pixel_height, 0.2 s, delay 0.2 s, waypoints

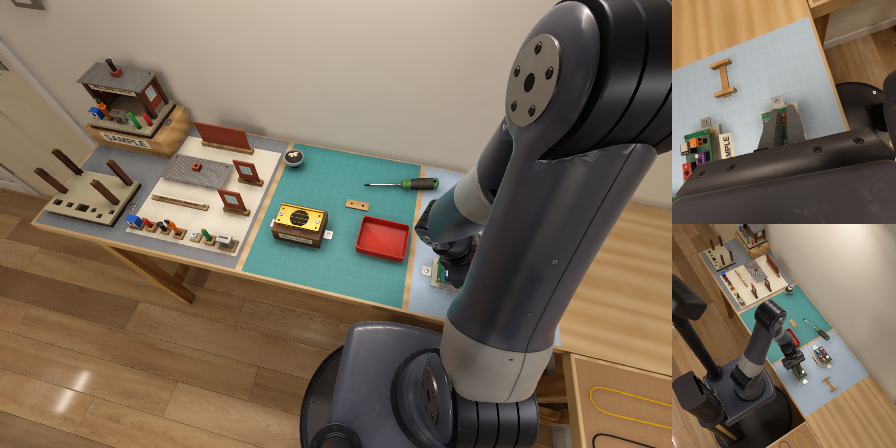R 309 640 241, 58 80 -12, -23 2 -97, 11. Base. Head 14 60. Camera 706, 0 86 50, 100 0 0

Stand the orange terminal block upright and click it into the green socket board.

R478278059502500509489 B500499500 E497499
